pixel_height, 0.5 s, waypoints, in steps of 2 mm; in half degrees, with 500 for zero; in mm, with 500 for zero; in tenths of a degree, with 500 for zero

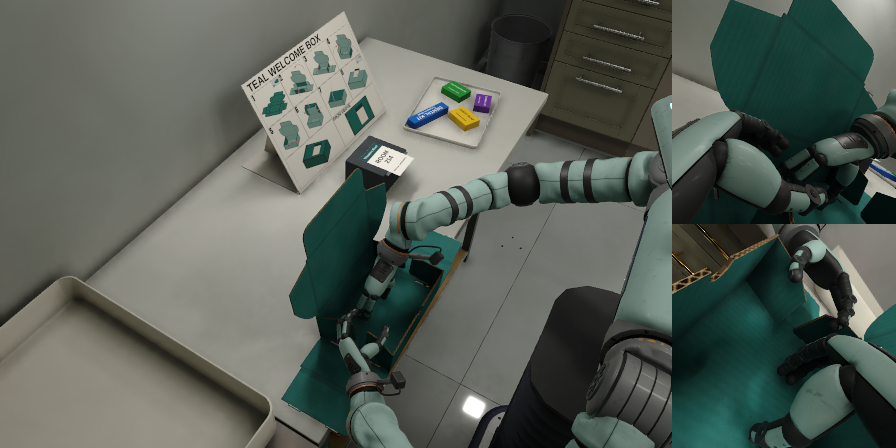R 78 1000 694, -5 100 3, -65 -1 -76, 51, tips 12 8 104, 18 72 106, 4 72 105. L 62 945 611, 48 18 86, 84 18 -51, 52, tips 23 -11 105, 18 -76 105, 6 -76 105. Base. Camera 1860, 0 73 68, 100 0 0

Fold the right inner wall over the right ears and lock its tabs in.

R376294446495504499507t505496501i499503500m500503500 L369326454501500500509t490508499i500500500m498499500 B500500500
